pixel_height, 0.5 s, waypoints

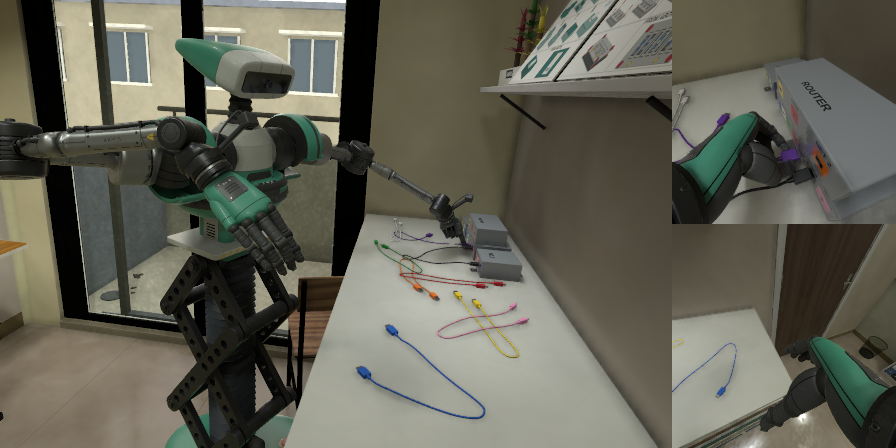R -84 247 676, 37 88 29, 61 1 -79, 96, tips 15 -12 123, 21 106 124, 4 106 125, -13 107 122, -28 104 102. L 511 529 1596, 52 85 -10, -16 -1 -99, 6, tips 15 -32 124, 16 -62 126, 6 -44 66, -10 -42 59, -21 -40 54. Base. Camera 568, 2 29 96, 100 -5 0

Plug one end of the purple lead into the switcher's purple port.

R275245321 L464241039500500500494t502492498i501509497m500500499r500500500l500499499 B500500500
